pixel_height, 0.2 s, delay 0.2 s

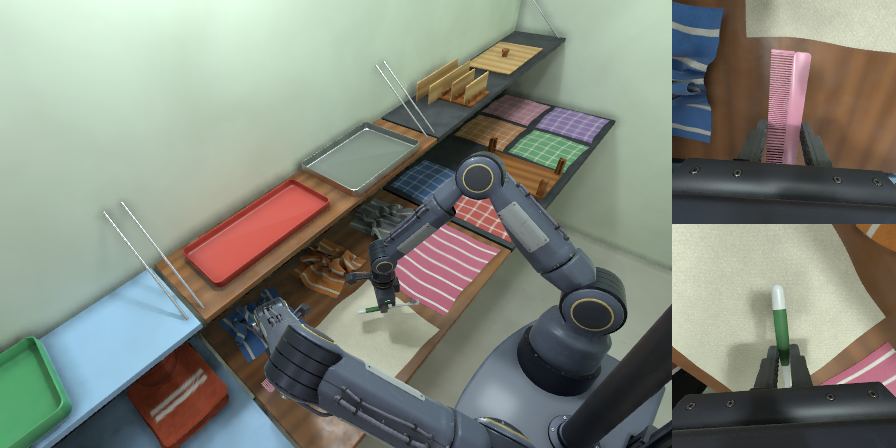R 47 953 638, 0 100 0, -13 0 99, 13. L -216 945 473, 0 100 0, 72 0 -69, 39. Base. Camera 1013, -7 69 73, 100 10 0

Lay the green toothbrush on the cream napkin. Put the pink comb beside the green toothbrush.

R370310062500470499496 L294364072500500500496 B500500500
